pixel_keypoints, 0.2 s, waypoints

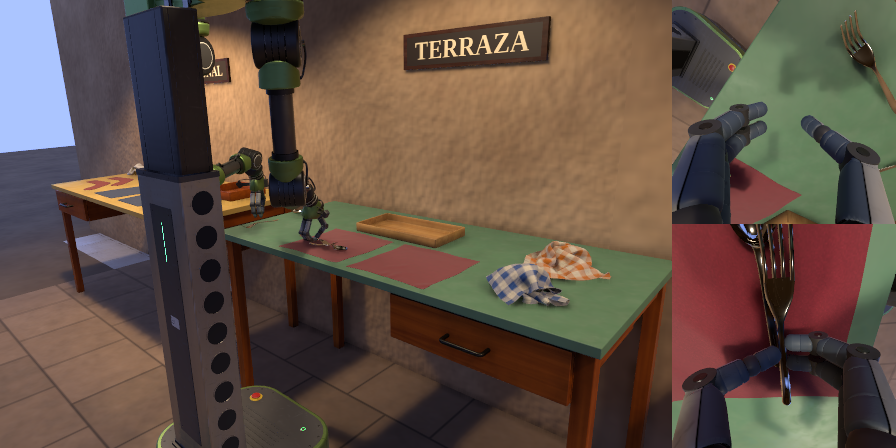R -78 61 1822, 4 96 26, -69 22 -69, 4, tips 0 -12 128, 12 9 130, -12 9 130. L -305 -49 1990, 4 96 26, 15 -26 95, 37, tips 0 28 145, 12 -26 147, -12 -26 147. Base. Camera 1355, -4 -96 -26

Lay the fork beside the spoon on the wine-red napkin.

R476480498479527495477529500t500505498i500497498m500497498 L421436500426478503422484497t500500500i500500500m500500500 B500500500
